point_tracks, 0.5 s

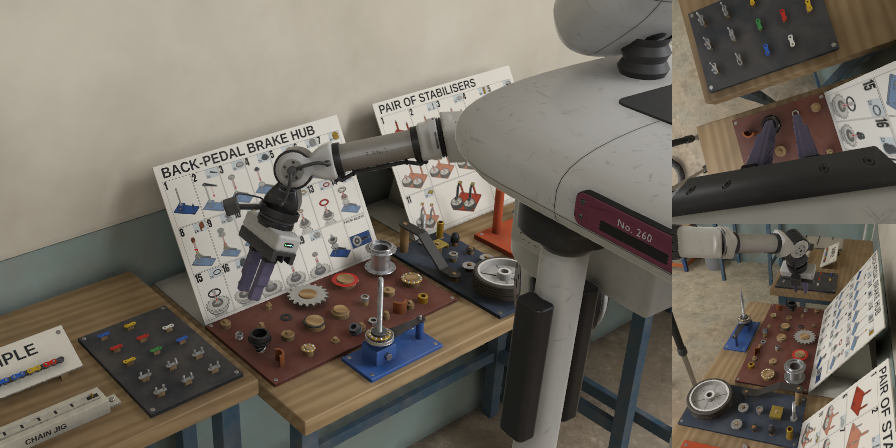R -146 110 1591, -36 91 21, -55 -39 74, 26. Camera 948, 1 -88 -47
0: (273.3, 223.6, 1.565)
1: (255.8, 293.7, 1.574)
2: (242.7, 281.9, 1.607)

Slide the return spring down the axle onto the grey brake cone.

0: (260.8, 255.4, 1.600)
1: (243.7, 323.7, 1.609)
2: (231.2, 311.3, 1.643)
